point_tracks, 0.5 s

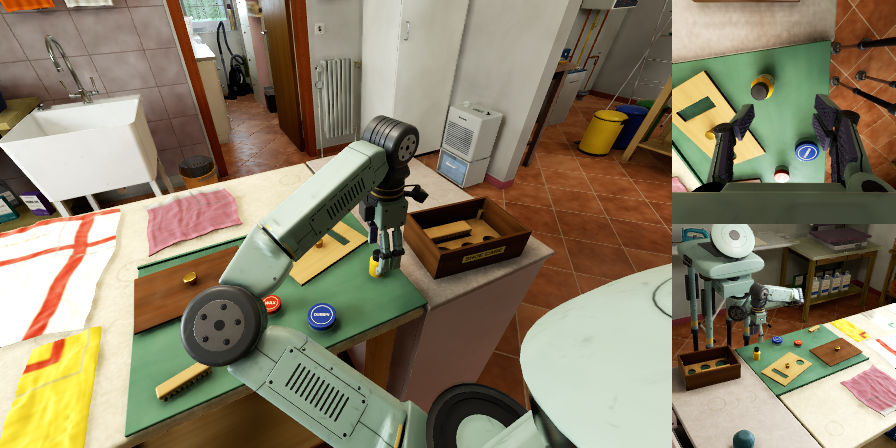R 96 56 643, 3 77 63, 29 60 -75, 75. Base. Camera 567, -3 -78 -62
0: (383.8, 203.3, 0.567)
1: (371.3, 235.2, 0.678)
2: (389.2, 264.7, 0.607)
base: (0.000, 0.000, 0.000)

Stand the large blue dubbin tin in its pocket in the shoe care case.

0: (334.4, 230.8, 0.516)
1: (329.5, 260.9, 0.627)
2: (343.7, 296.3, 0.555)
